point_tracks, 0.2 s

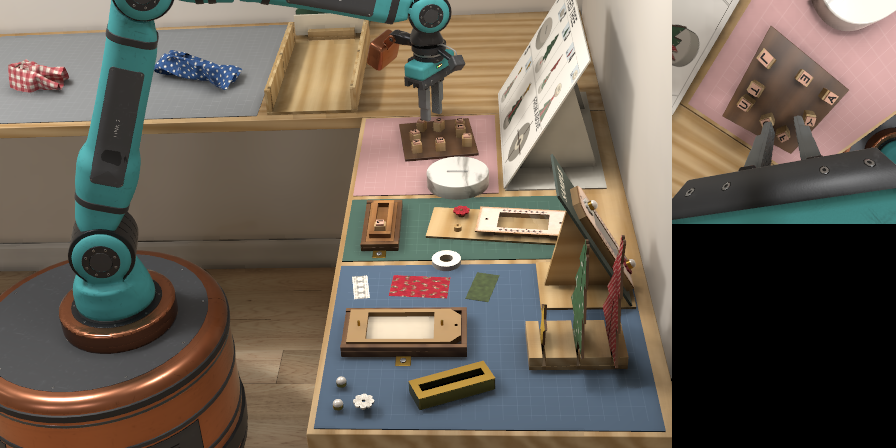R 198 -234 2225, 8 85 52, -65 44 -62, 29. Camera 1862, -8 -84 -53
0: (428.3, 56.2, 2.162)
1: (437.3, 105.6, 2.240)
2: (423.3, 114.5, 2.210)

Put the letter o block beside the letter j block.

0: (434.4, 54.5, 2.186)
1: (442.5, 103.0, 2.266)
2: (430.0, 112.3, 2.234)
